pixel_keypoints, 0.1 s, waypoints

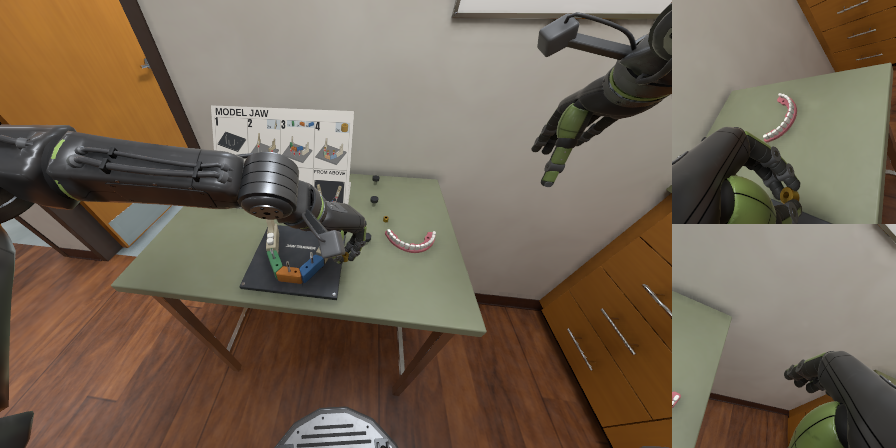R 349 -105 391, 1 71 70, 46 -63 63, 96, tips 15 -12 123, 21 106 124, 4 106 125, -13 107 122, -28 104 102. L 16 60 453, 1 72 70, -81 42 -42, 6, tips 16 -36 124, 24 -57 125, 6 -58 124, -10 -43 56, -22 -42 51. Base. Head -3 44. Camera 1355, 0 -72 -70

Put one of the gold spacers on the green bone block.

R764283502711432501704384501 L509474500504549503512541497t502486495i498508497m500506497r500500500l501501501 B508527487
